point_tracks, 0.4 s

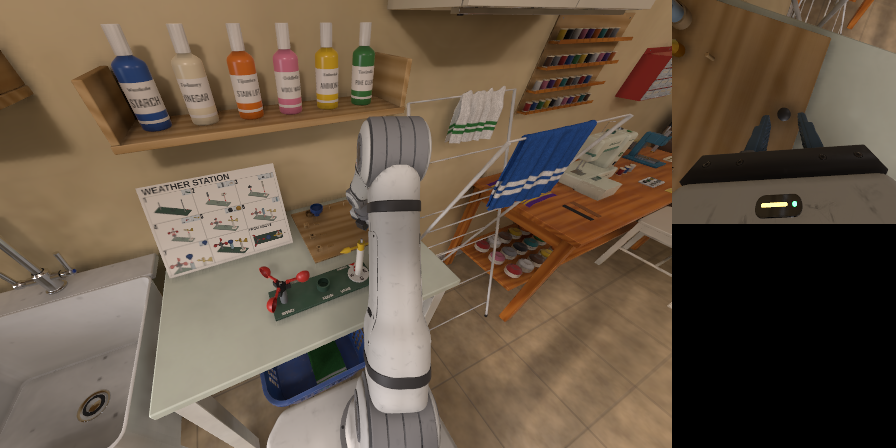R 133 22 916, 27 50 83, 75 43 -50, 39. Base. Camera 660, 0 -76 -65
0: (364.8, 211.8, 0.817)
1: (363.8, 225.4, 0.930)
2: (376.6, 232.3, 0.901)
base: (0.000, 0.000, 0.000)

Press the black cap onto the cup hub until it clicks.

0: (365.9, 215.3, 0.836)
1: (364.7, 228.3, 0.949)
2: (377.3, 235.0, 0.920)
